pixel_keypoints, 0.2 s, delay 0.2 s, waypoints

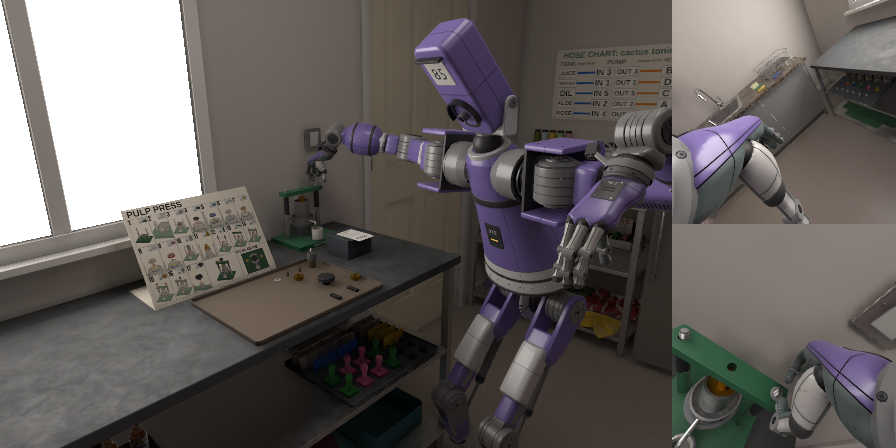R -76 -162 1907, 3 96 29, -67 -20 72, 13, tips 17 27 107, 17 67 108, 6 44 72, -10 40 64. L 380 65 737, 3 96 29, 84 -19 52, 96, tips 15 12 123, 21 -106 124, 4 -106 125, -13 -107 122. Base. Camera 611, -3 -96 -29

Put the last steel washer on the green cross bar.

R478382491483428489475427494t500498500i500502500m500500501r500500502 L755448500 B500500500
